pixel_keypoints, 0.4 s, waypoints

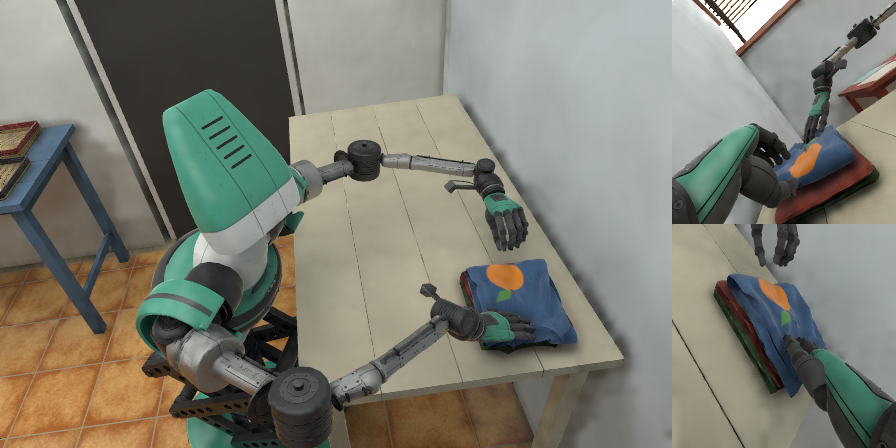R 332 272 1071, 16 77 62, 86 -41 29, 30, tips 56 104 74, 27 144 97, 4 153 102, -17 145 97, -40 123 85. L 412 53 1201, 13 99 -4, 0 5 100, 27, tips 15 -26 124, 21 -68 125, 4 -68 125, -12 -68 122, -28 -71 109. Base. Camera 1751, -11 -76 -65

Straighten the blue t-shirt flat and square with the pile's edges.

R650629500641690501656675499t500500500i500500500m500500501r500500500l500500500 L657469516662539506667538513t500500500i500500500m500500500r500500500l500500500 B500500500
